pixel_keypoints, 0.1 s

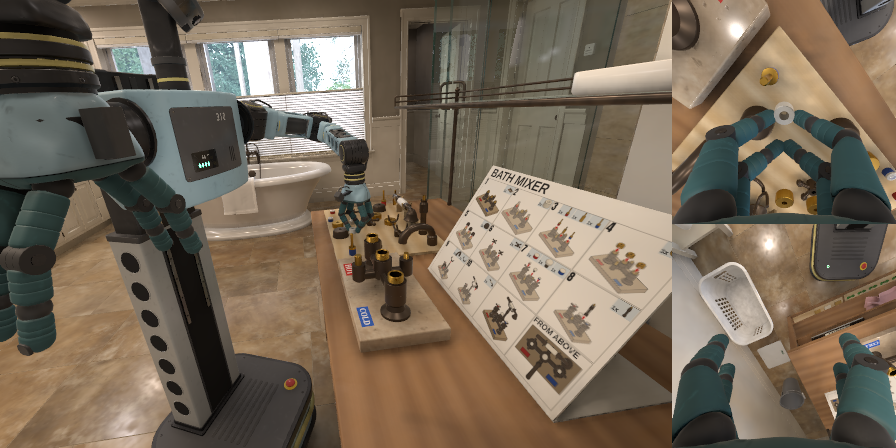R -180 40 244, 7 93 36, 29 -36 89, 112, tips 19 -66 131, 19 66 131, -19 66 131, -19 -66 131. L 64 5 911, 7 93 36, -79 -17 59, 15, tips 19 16 131, 19 -15 131, -19 -7 129, -19 6 129. Base. Camera 416, -7 -93 -36

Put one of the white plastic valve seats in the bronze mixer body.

R221339498180652498341523499 L526427415525489415531491423t500493498i500511496m500506498r500494498 B500500500
